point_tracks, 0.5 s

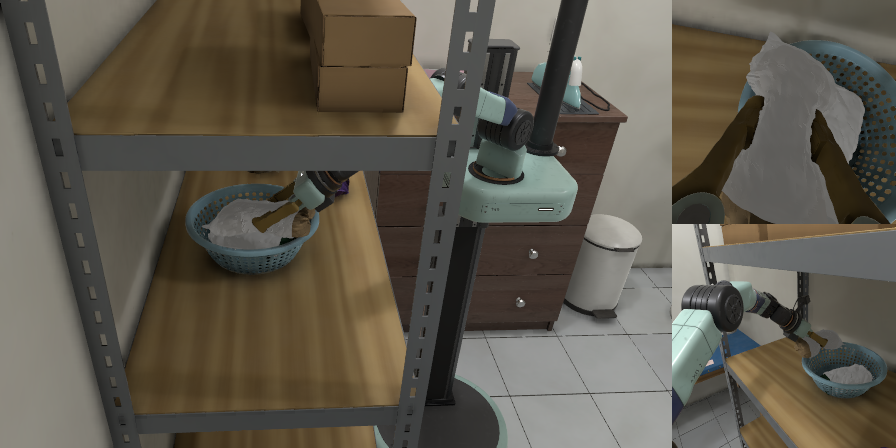R -124 -15 1026, -79 49 37, 6 -54 84, 34. Camera 673, 4 -85 -53
0: (317.3, 178.7, 0.981)
1: (261.7, 222.4, 1.003)
2: (266.8, 206.3, 1.048)

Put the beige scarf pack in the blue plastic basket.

0: (291.4, 195.0, 1.040)
1: (239.0, 239.9, 1.065)
2: (252.9, 208.9, 1.137)
